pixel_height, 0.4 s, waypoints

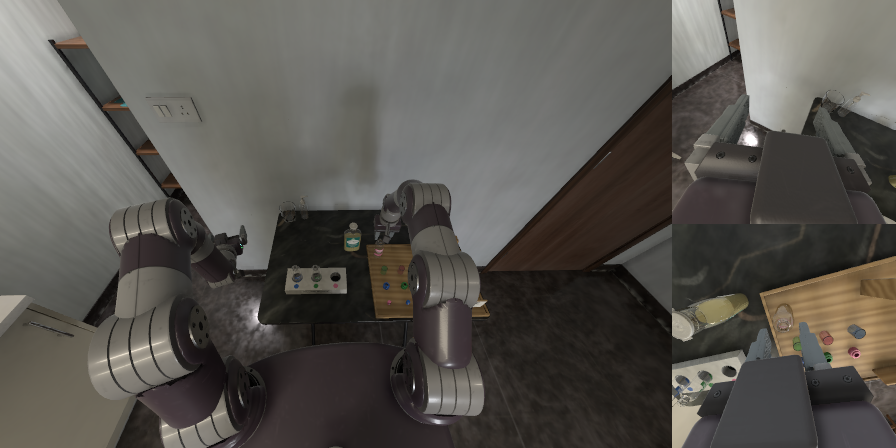R 195 737 578, 1 99 16, 100 0 -5, 42. L -377 610 487, -33 35 88, 94 0 35, 94. Base. Head -6 49. Camera 894, 0 75 66, 100 0 0

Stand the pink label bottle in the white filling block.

R380237139500499500500 L227233283 B500500500
